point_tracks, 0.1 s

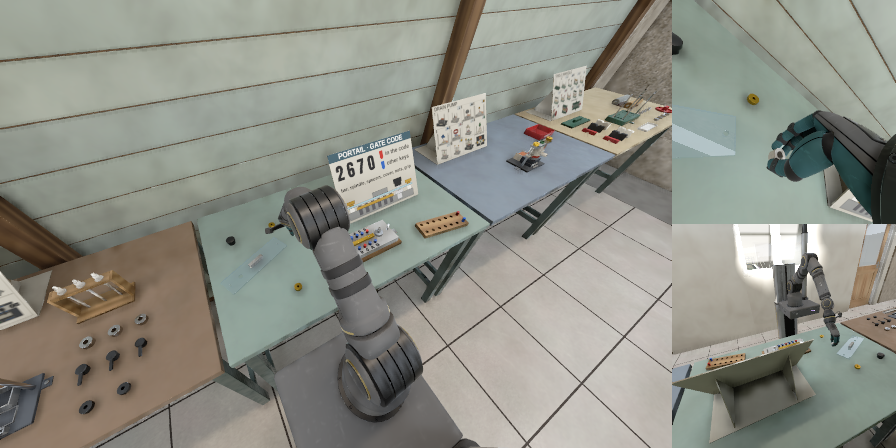R -166 25 895, -1 68 74, -21 -72 66, 11, tips 13 26 104, 21 49 105, 5 51 105. Base. Camera 763, 0 -68 -74
0: (286.5, 206.6, 0.807)
1: (291.5, 232.8, 0.885)
2: (290.8, 226.6, 0.906)
3: (0.013, 0.026, 0.104)
4: (0.021, 0.049, 0.105)
5: (0.005, 0.051, 0.105)
base: (0.000, 0.000, 0.000)

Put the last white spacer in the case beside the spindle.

0: (309.1, 202.1, 0.818)
1: (312.0, 227.2, 0.900)
2: (311.5, 223.4, 0.913)
3: (0.014, 0.032, 0.103)
4: (0.020, 0.045, 0.104)
5: (0.005, 0.047, 0.104)
